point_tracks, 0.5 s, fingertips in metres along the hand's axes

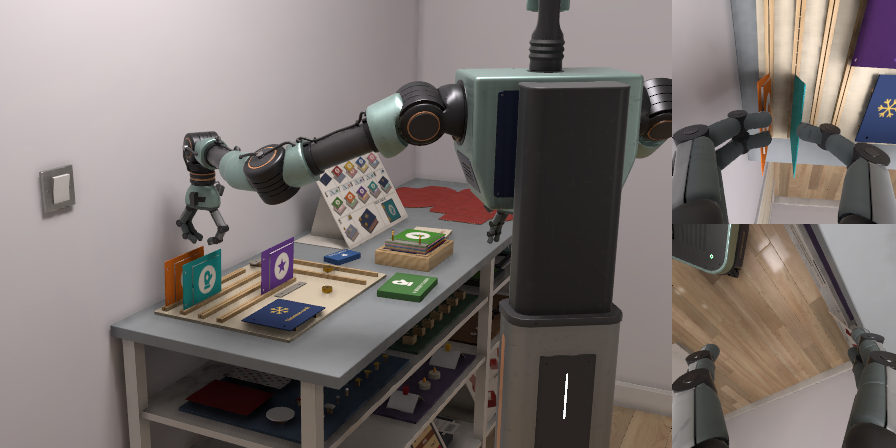R 474 54 2337, 8 97 24, -49 -17 86, 126, tips 0 -81 142, 12 80 143, -12 80 143. L -316 46 2076, -3 96 28, 88 16 -45, 24, tips 0 21 130, 12 -20 130, -12 -20 131. Base. Camera 741, 0 -96 -26
0: (509.7, 199.6, 2.308)
1: (529.7, 248.3, 2.274)
2: (493.8, 238.1, 2.399)
3 thumb: (0.000, -0.081, 0.142)
4 index: (0.012, 0.080, 0.143)
5 middle: (-0.012, 0.080, 0.143)
10: (201.9, 193.5, 2.043)
11: (210.2, 243.7, 2.066)
12: (195.2, 240.7, 2.086)
13 thumb: (0.000, 0.021, 0.130)
14 index: (0.012, -0.020, 0.130)
15 middle: (-0.012, -0.020, 0.131)
base: (0.000, 0.000, 0.000)

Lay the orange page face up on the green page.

0: (509.7, 199.7, 2.308)
1: (529.7, 248.4, 2.274)
2: (493.8, 238.2, 2.400)
3 thumb: (0.000, -0.080, 0.143)
10: (192.7, 199.6, 2.057)
11: (199.7, 249.1, 2.083)
12: (187.5, 246.6, 2.099)
13 thumb: (0.000, 0.016, 0.130)
14 index: (0.012, -0.017, 0.130)
15 middle: (-0.012, -0.017, 0.131)
